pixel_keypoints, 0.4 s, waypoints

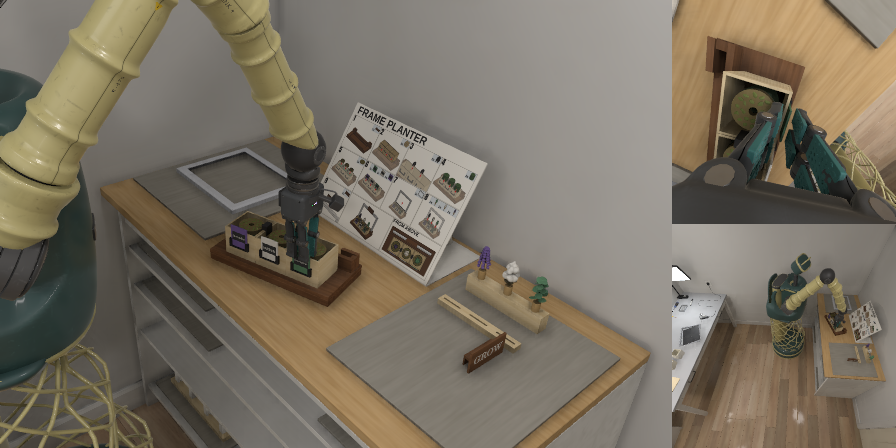R -72 51 1428, -4 84 53, -52 44 -73, 16. Base. Camera 915, 4 -85 -53

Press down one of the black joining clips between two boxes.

R466457498471524500459538497 B500500500
